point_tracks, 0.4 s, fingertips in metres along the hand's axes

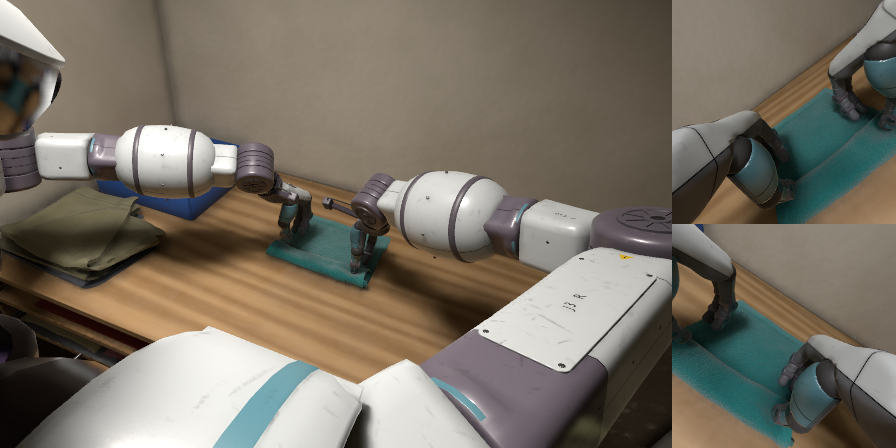R 55 92 984, -19 86 47, 29 -40 87, 31, tips 22 32 153, 30 83 155, 6 84 155. L -109 23 1028, -7 83 55, -49 45 -74, 31, tips 22 -33 153, 30 -83 154, 6 -84 155. Base. Camera 683, 9 -81 -58
0: (367.8, 218.2, 0.928)
1: (354.4, 265.3, 0.962)
2: (359.4, 255.3, 1.006)
3 thumb: (0.022, 0.032, 0.153)
4 index: (0.030, 0.083, 0.155)
5 middle: (0.006, 0.084, 0.155)
10: (293.5, 191.3, 0.962)
11: (287.4, 236.5, 1.009)
12: (298.6, 227.4, 1.046)
13 thumb: (0.022, -0.033, 0.153)
14 index: (0.030, -0.083, 0.154)
15 middle: (0.006, -0.084, 0.155)
base: (0.000, 0.000, 0.000)

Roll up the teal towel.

0: (367.1, 216.8, 0.918)
1: (354.8, 263.7, 0.958)
2: (359.7, 252.7, 1.001)
3 thumb: (0.021, 0.032, 0.153)
4 index: (0.030, 0.083, 0.154)
10: (285.0, 197.1, 0.928)
11: (282.9, 240.7, 0.990)
12: (294.5, 229.0, 1.023)
13 thumb: (0.021, -0.032, 0.153)
